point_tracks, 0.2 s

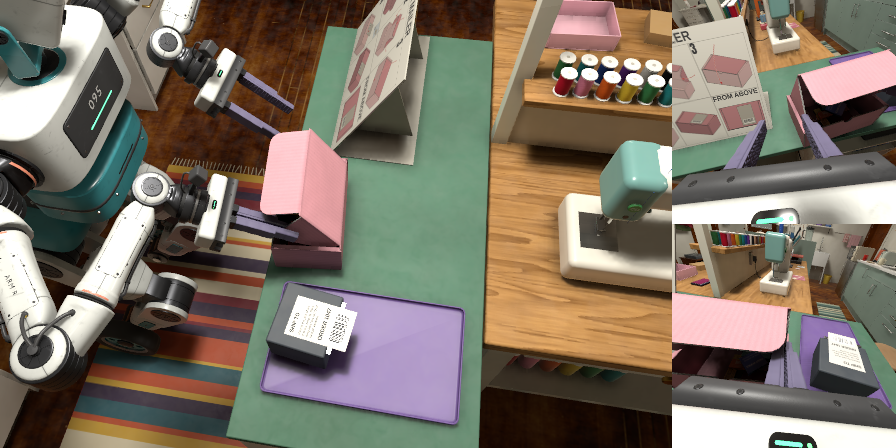R -83 17 1018, 91 27 31, -9 87 -48, 2. L -113 -211 1120, 80 46 38, -26 84 -47, 66. Base. Camera 1016, -2 -49 -87
0: (227.6, 214.5, 0.980)
1: (291.0, 226.7, 1.023)
2: (289.5, 237.1, 1.012)
10: (228.7, 87.7, 1.075)
11: (273.3, 136.2, 1.100)
12: (286.3, 104.7, 1.140)
base: (0.000, 0.000, 0.000)

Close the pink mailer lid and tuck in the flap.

0: (227.9, 214.4, 0.981)
1: (291.1, 227.0, 1.023)
2: (289.7, 236.6, 1.014)
10: (234.1, 69.2, 1.065)
11: (271.6, 124.4, 1.091)
12: (290.5, 94.4, 1.129)
